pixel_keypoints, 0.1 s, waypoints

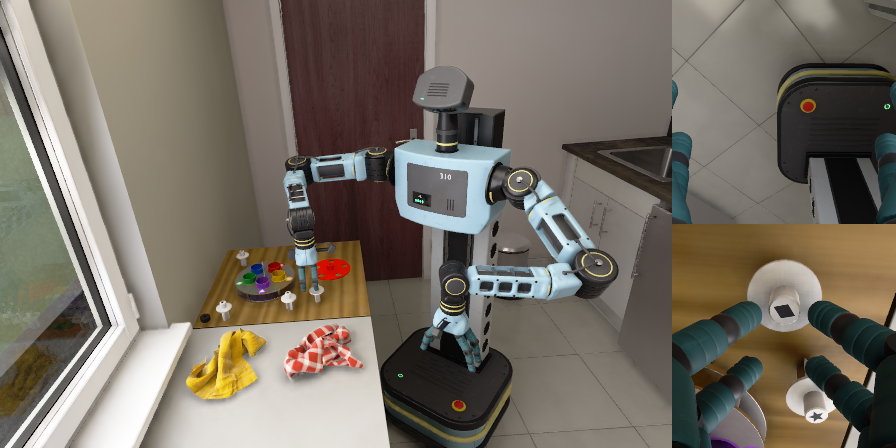R -82 184 1311, 7 90 42, 10 41 -91, 24, tips 19 -20 131, 19 21 131, -19 21 131, -19 -21 131. L 294 328 1085, 8 90 42, -76 -22 61, 112, tips 19 66 131, 19 -66 131, -19 -66 131, -19 66 131. Base. Camera 1493, -8 -90 -42

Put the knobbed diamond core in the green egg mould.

R469540503473586500473594507t500502499i500496499m500497499r500504499 L614632500590673500637704500 B500500500
